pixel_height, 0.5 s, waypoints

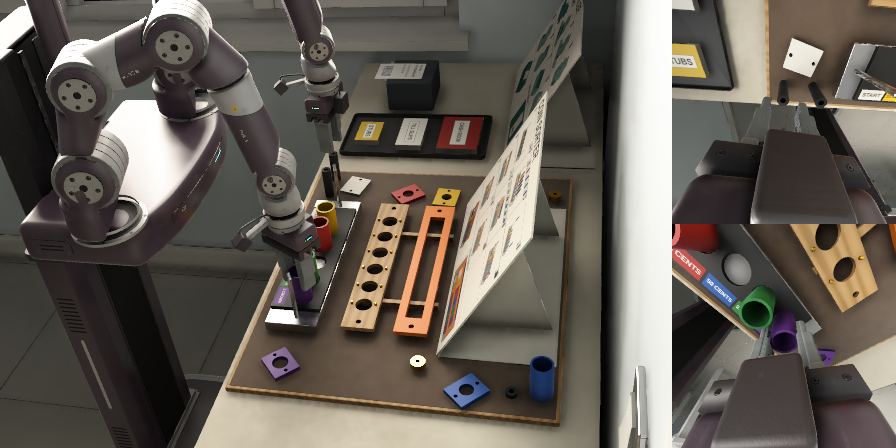R -188 984 1158, 2 100 1, 72 -1 -69, 35. L -131 961 1559, -1 100 0, -36 0 -93, 36. Base. Camera 1071, -7 60 80, 99 12 0

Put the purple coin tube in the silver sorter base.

R297276087501500500495 L330140110 B500500500
